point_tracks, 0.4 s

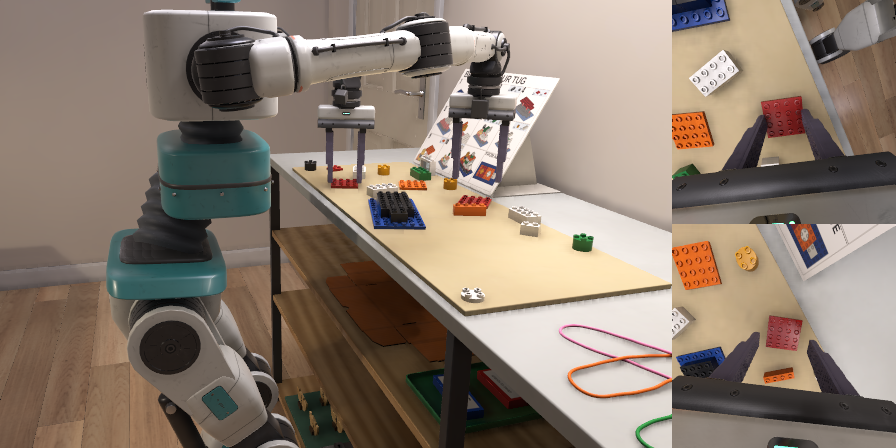R 298 -105 1286, -1 96 29, 93 11 -34, 77. L 20 -110 1438, -2 96 29, -100 -2 1, 56. Base. Camera 1204, 1 -96 -29
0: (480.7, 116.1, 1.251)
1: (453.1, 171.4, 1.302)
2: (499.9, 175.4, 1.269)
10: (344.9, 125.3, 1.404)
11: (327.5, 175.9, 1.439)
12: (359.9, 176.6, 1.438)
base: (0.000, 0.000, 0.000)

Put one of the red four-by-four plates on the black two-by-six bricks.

10: (358.3, 112.0, 1.339)
11: (342.1, 165.5, 1.374)
12: (371.2, 166.1, 1.373)
